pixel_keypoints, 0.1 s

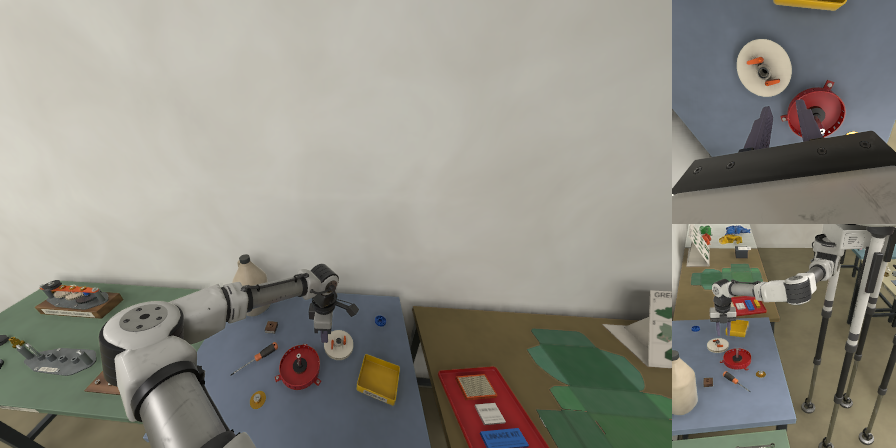R -33 341 704, 0 87 49, -6 49 -87, 34. Base. Camera 751, 0 -87 -49

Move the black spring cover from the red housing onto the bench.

R469634461473664459471685469 B500500500
